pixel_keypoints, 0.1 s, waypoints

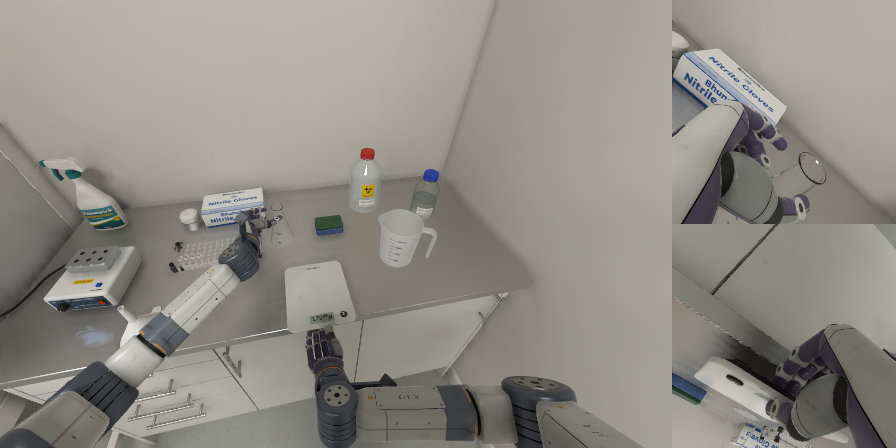R -24 243 638, -20 -73 66, -2 67 74, 8, tips 15 33 124, 21 56 125, 3 57 125, -12 57 121, -27 52 108. L -200 -30 787, 55 -34 76, 82 38 -43, 32, tips 15 -15 125, 15 -80 126, 6 -44 75, -10 -40 66, -22 -39 60. Base. Camera 637, 0 -74 -67

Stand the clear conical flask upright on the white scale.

R499728506489647521490653510t504538479i499479490m501488495r500499500l500500500 L407500520443486520434477515t500495500i500505500m500500499r500500498l500500499 B500500500
